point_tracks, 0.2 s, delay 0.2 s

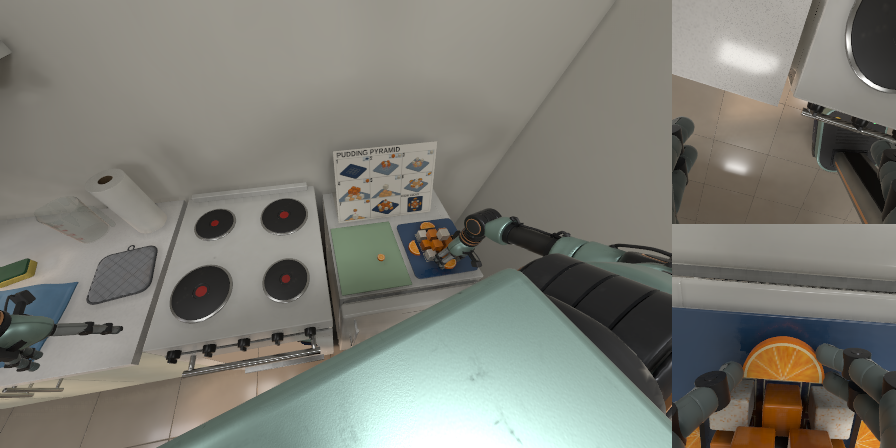R 414 136 820, 0 59 81, -96 22 -17, 56, tips 0 -39 146, 12 31 146, -12 37 146. L -567 261 485, 0 59 81, 91 -33 24, 126, tips 0 75 145, 12 -74 147, -12 -74 147. Base. Head -24 54. Camera 790, 0 -59 -81
0: (463.3, 243.0, 0.724)
1: (457.2, 257.4, 0.827)
2: (438.9, 262.7, 0.814)
3: (0.000, -0.039, 0.146)
4: (0.012, 0.031, 0.146)
5: (-0.012, 0.037, 0.146)
10: (7.9, 332.8, 0.388)
11: (112.1, 328.8, 0.503)
12: (31.4, 359.7, 0.468)
13: (0.000, 0.075, 0.145)
14: (0.012, -0.074, 0.147)
15: (-0.012, -0.074, 0.147)
base: (0.000, 0.000, 0.000)
head: (-0.419, 0.937)

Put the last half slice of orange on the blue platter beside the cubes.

0: (462.1, 243.9, 0.729)
1: (454.6, 258.6, 0.831)
2: (439.9, 262.8, 0.821)
3: (0.000, -0.035, 0.145)
4: (0.012, 0.028, 0.146)
5: (-0.012, 0.034, 0.146)
10: (7.8, 333.0, 0.388)
11: (112.0, 328.8, 0.503)
12: (31.4, 359.8, 0.468)
